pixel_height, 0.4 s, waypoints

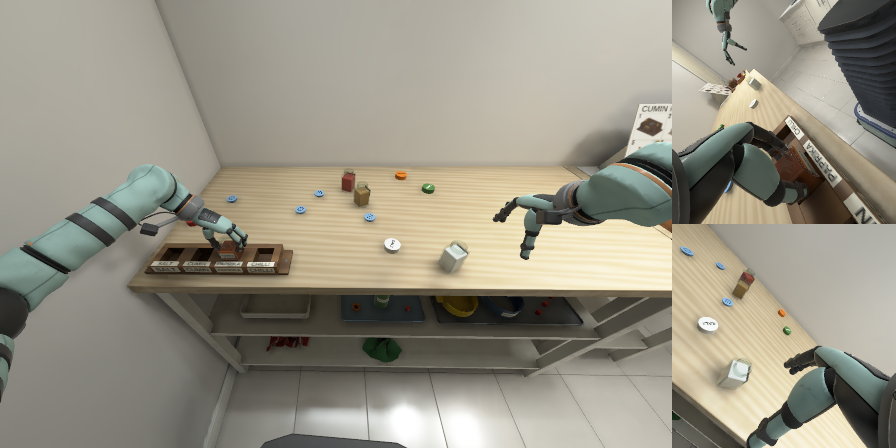R 342 317 310, 0 100 0, 6 0 100, 81, tips 13 -10 103, 18 89 104, 3 90 105. L -276 429 381, 0 100 0, -100 0 1, 39, tips 13 -13 105, 17 -64 105, 4 -65 105. Base. Camera 496, -1 68 74, 100 1 0

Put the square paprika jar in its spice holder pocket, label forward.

R510233179t500500500i500500500 L229246066500500500508t500506500i501495500m500495500
